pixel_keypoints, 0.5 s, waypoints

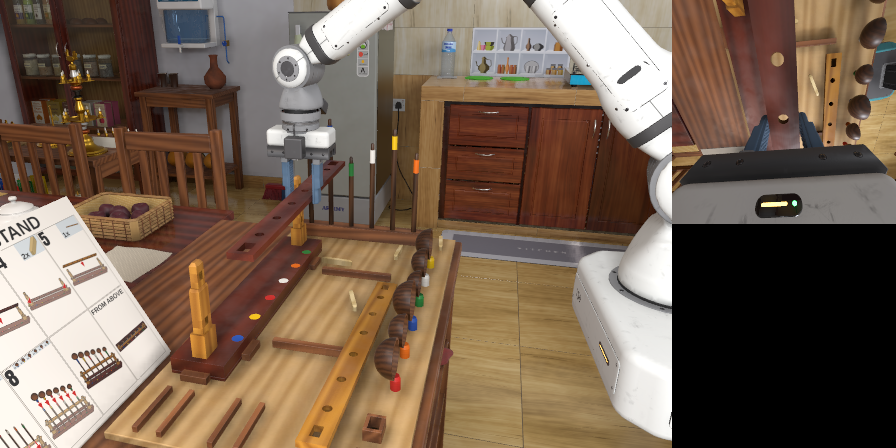R -58 -52 1016, 1 93 37, 96 9 -26, 40. Base. Camera 542, -1 -93 -36

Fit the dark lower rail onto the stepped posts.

R423362526415457522440460524 B500500500
